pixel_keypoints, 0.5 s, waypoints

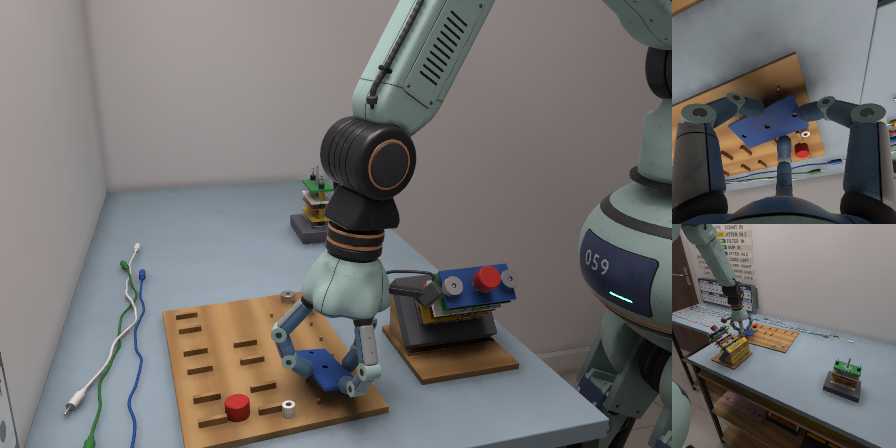R -3 172 656, -14 95 27, -52 16 -84, 44, tips 0 -33 136, 23 13 132, -27 16 133. Base. Camera 405, 0 -95 -32

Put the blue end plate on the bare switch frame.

R505477609504607592482623619t500510495i493497497m511489493 B500500500
